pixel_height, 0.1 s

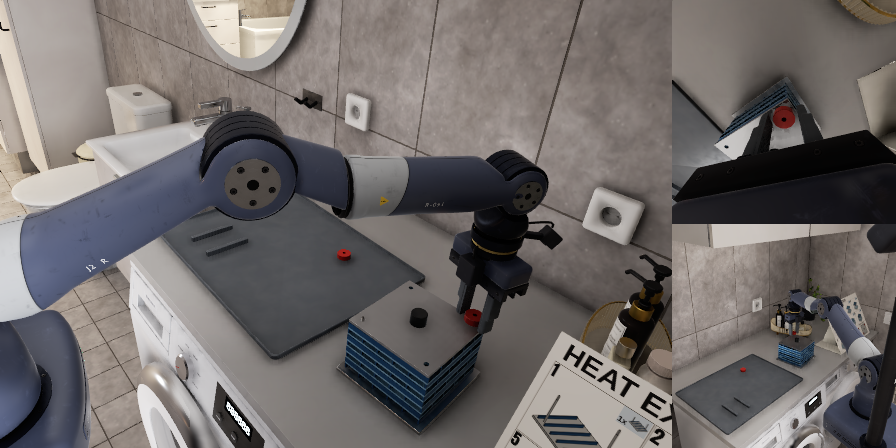R 238 490 572, -1 100 0, 47 1 -89, 38. Base. Camera 618, 3 51 86, 100 -5 0

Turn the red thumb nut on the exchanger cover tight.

R474314128500500500501 B500500500
